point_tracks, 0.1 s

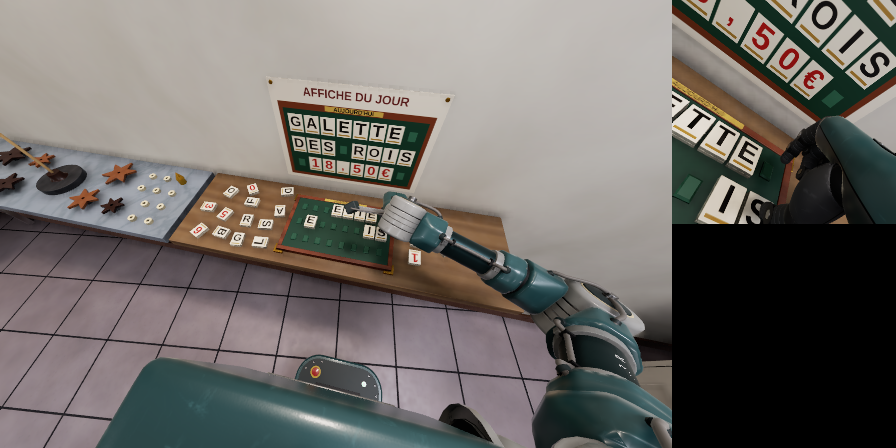R 144 -15 652, 3 46 89, 25 -87 44, 29, tips 16 16 125, 15 77 126, 6 43 74, -10 40 66, -22 39 59. Base. Camera 1465, 0 -56 -83
0: (392.4, 194.3, 0.545)
1: (383.1, 225.2, 0.641)
2: (385.6, 210.8, 0.663)
3: (0.016, 0.016, 0.125)
4: (0.015, 0.077, 0.126)
5: (0.006, 0.043, 0.074)
6: (-0.010, 0.040, 0.066)
7: (-0.022, 0.039, 0.059)
base: (0.000, 0.000, 0.000)

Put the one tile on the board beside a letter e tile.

0: (396.5, 196.7, 0.534)
1: (387.5, 223.7, 0.635)
2: (389.9, 218.1, 0.643)
3: (0.019, 0.057, 0.111)
4: (0.020, 0.039, 0.113)
5: (0.006, 0.043, 0.071)
6: (-0.010, 0.040, 0.063)
7: (-0.021, 0.040, 0.057)
